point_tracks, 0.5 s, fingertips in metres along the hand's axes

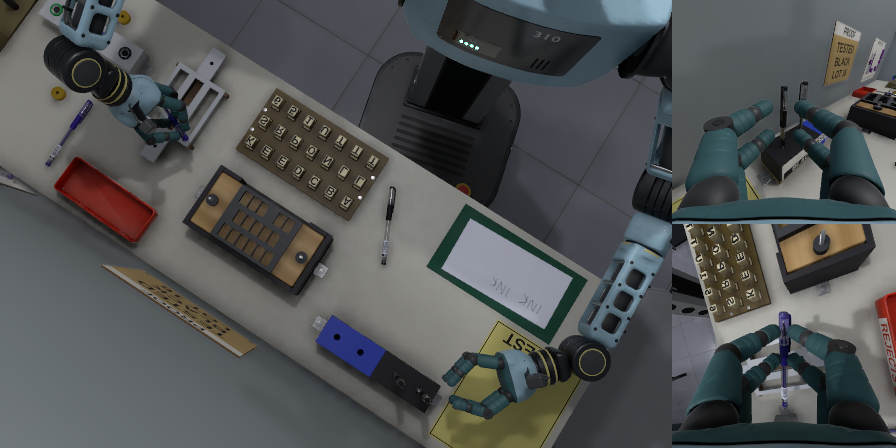R -285 -177 1096, 42 25 87, -72 67 16, 6, tips 19 -11 131, 19 11 131, -19 11 131, -19 -11 131. L 198 275 1031, -97 24 -3, -24 -97 9, 21, tips 19 18 131, 19 -19 131, -19 -18 131, -19 19 131. Base. Camera 1186, -1 -11 -99
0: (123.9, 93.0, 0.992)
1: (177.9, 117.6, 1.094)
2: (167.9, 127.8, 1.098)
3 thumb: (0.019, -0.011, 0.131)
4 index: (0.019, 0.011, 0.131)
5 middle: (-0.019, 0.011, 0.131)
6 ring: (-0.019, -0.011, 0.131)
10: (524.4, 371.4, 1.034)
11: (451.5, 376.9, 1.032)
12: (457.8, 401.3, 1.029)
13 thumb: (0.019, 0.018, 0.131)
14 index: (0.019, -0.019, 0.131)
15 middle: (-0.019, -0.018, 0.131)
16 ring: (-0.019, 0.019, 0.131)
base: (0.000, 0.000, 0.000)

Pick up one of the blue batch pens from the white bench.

0: (191.7, 136.6, 0.984)
1: (254.6, 162.2, 1.056)
2: (247.3, 169.2, 1.066)
3 thumb: (0.019, -0.007, 0.129)
4 index: (0.019, 0.004, 0.128)
5 middle: (-0.019, 0.003, 0.128)
6 ring: (-0.019, -0.003, 0.128)
10: (524.9, 355.7, 1.035)
11: (450.9, 354.8, 1.042)
12: (456.9, 381.2, 1.027)
13 thumb: (0.019, 0.020, 0.131)
14 index: (0.019, -0.020, 0.131)
15 middle: (-0.019, -0.020, 0.132)
16 ring: (-0.019, 0.021, 0.131)
